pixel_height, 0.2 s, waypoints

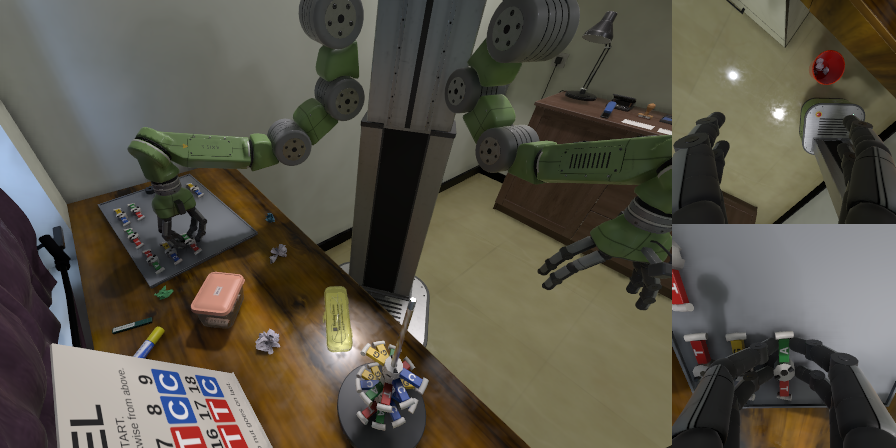R -383 557 619, 3 100 -3, 71 0 71, 10, tips 19 -13 147, 18 13 147, -18 19 146, -18 -20 146. L 479 422 365, 0 100 0, -96 0 27, 126, tips 18 74 147, 18 -74 147, -18 -74 147, -18 74 147. Base. Camera 579, 2 63 78, 100 -3 0

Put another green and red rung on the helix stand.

R186236025500500500490t500522488i500469482m500469485r500532485 L590285156500500500500 B500500500
